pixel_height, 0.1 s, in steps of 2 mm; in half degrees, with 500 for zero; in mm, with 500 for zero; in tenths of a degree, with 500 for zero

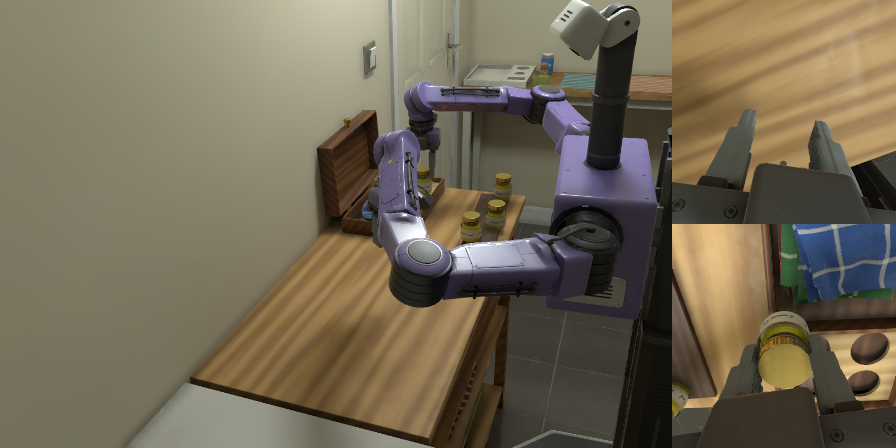R 197 709 1708, 1 100 -1, -96 1 26, 43. L 73 671 1263, -9 99 14, 84 0 54, 49. Base. Camera 1642, -3 45 89, 100 7 0

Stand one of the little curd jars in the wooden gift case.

R411167467501504501491 L388235486 B500500500
